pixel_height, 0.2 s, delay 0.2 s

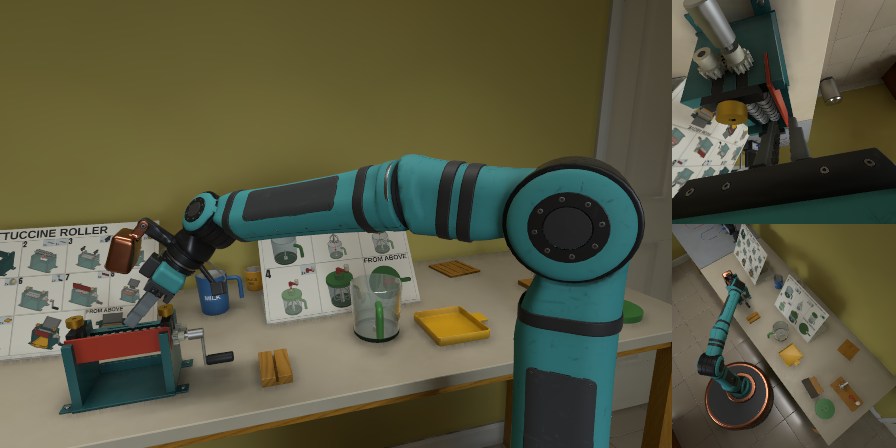R -371 313 667, -66 73 -17, 25 1 -97, 14. Base. Camera 472, -1 23 97, 100 3 0

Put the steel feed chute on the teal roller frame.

R156304177499517498512 B500500500
